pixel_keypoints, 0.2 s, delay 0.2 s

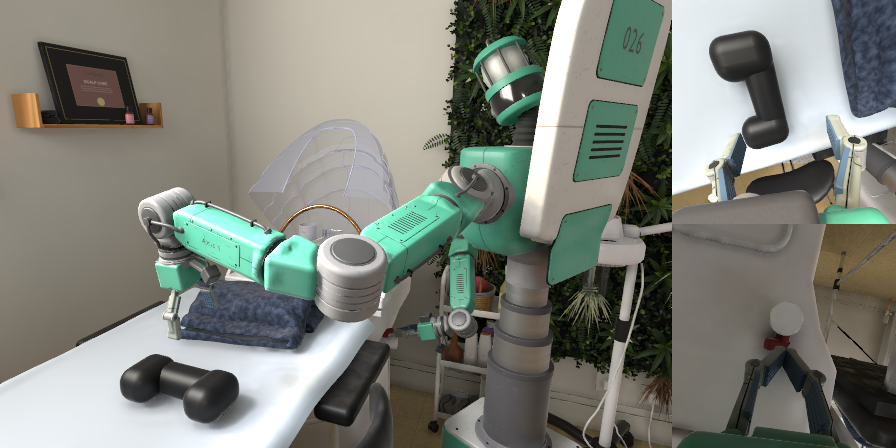R 205 357 1393, -85 24 47, -43 20 -88, 0. L -270 181 806, 7 92 38, 37 -38 85, 92. Base. Camera 637, 0 -98 -22

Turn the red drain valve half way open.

R608612503577625513574639471 L345556500376616500338666500
